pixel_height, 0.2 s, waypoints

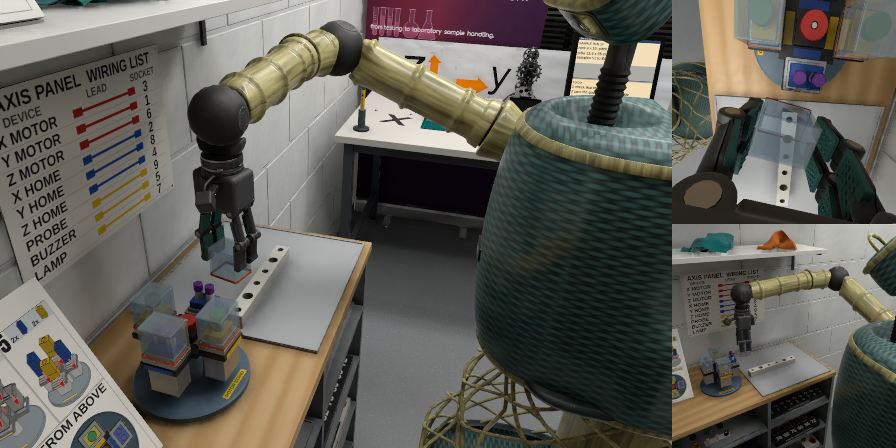R -162 459 742, 0 100 0, -88 0 47, 54. Camera 653, 2 48 88, 100 -3 0

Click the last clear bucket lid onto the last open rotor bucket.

R211249215500486501490
